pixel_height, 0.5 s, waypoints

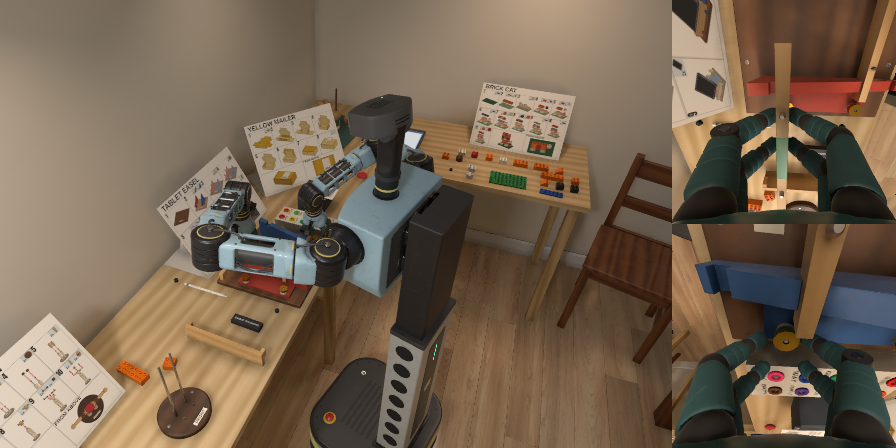R -54 1161 1356, 7 97 25, -96 0 26, 33, tips 19 -24 131, 19 25 131, -19 24 131, -19 -24 131. L -283 1050 1153, -3 100 2, 94 4 -34, 5, tips 20 9 130, 19 -12 131, -19 -12 130, -19 9 130. Base. Camera 1212, 1 64 77, 100 -1 0

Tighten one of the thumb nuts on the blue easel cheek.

R318233051500565500499t500500500i500500500m500500500r500500500 L243246162500500500495t499472482i498541468m498539470r498462469 B500500500
